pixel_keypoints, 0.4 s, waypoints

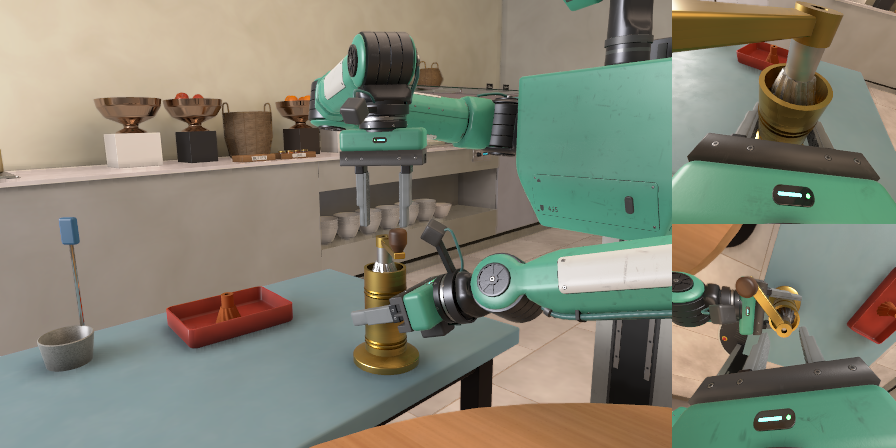R 67 -9 670, 3 98 19, -96 -2 29, 44. L 56 127 709, -72 24 65, 63 -17 76, 59. Camera 334, -3 -98 -19

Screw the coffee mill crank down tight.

R546387506569516510527515503 L607616502549622496523645507
